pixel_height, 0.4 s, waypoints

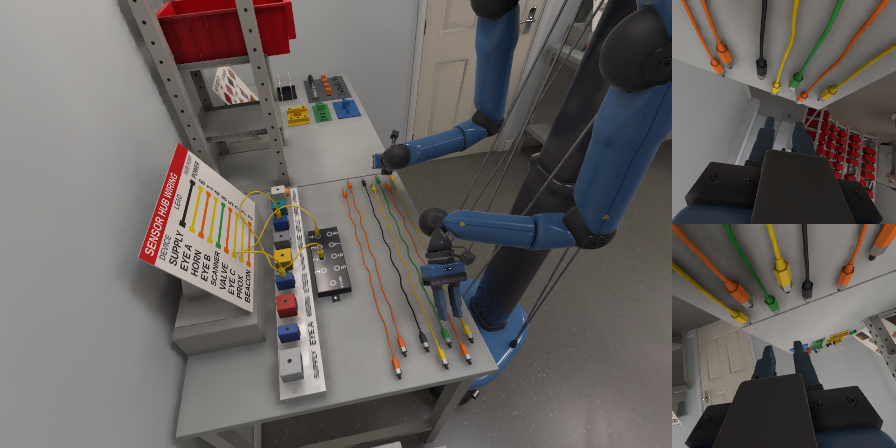R 118 721 1018, -15 64 75, -99 -14 -8, 28. L 225 721 391, 10 64 -76, 96 14 24, 28. Base. Camera 814, -5 71 70, 100 7 0

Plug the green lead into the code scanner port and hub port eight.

R377178018513491485500 L444331018494508482500 B500500500
